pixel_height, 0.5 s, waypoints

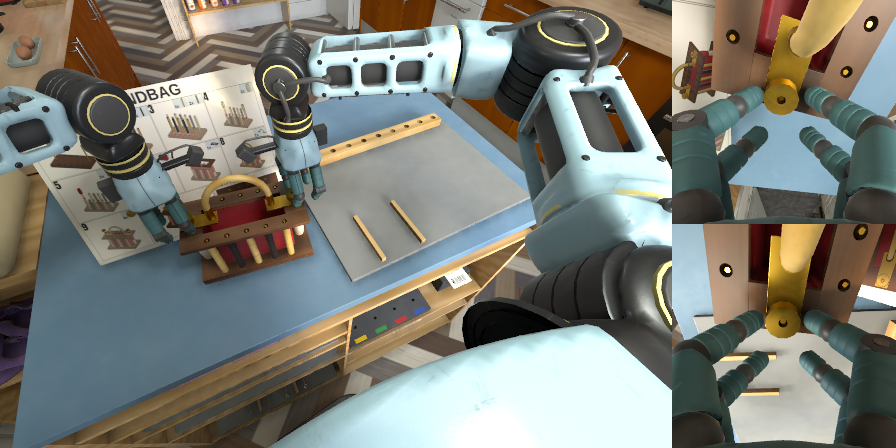R -64 412 381, 0 100 0, -43 0 90, 29, tips 19 -23 131, 19 23 131, -19 21 130, -19 -21 130. L -276 413 302, -1 100 0, 55 1 -83, 30, tips 19 23 131, 19 -23 131, -19 -21 131, -19 21 131. Base. Head -31 54. Camera 559, 0 81 59, 100 0 0

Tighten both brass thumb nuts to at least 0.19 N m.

R295184147500410500500t500500500i500500500m500502501r500498501 L180226146500396499499t500500500i500499500m500499500r500501500 B500500500
